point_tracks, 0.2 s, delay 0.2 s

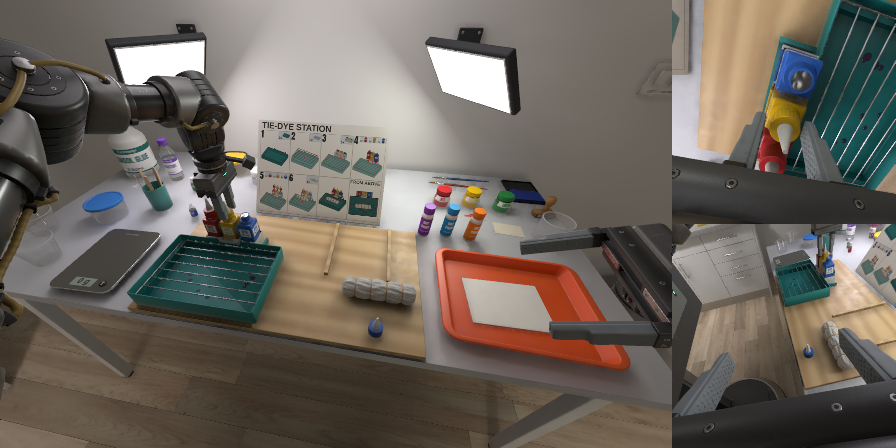R 251 71 316, -88 17 45, 24 -66 72, 110. L -284 -38 686, -1 76 65, -12 64 -76, 38. Camera 559, 0 -76 -65
0: (693.3, 273.2, 0.262)
1: (565.7, 333.7, 0.269)
2: (528.8, 243.2, 0.362)
10: (212.3, 167.3, 0.608)
11: (220.9, 215.5, 0.664)
12: (230.6, 202.1, 0.708)

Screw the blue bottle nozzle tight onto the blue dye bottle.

0: (694.3, 273.6, 0.261)
1: (566.3, 334.2, 0.269)
2: (529.2, 243.4, 0.362)
10: (216.9, 163.5, 0.575)
11: (228.1, 213.3, 0.637)
12: (234.8, 198.4, 0.679)
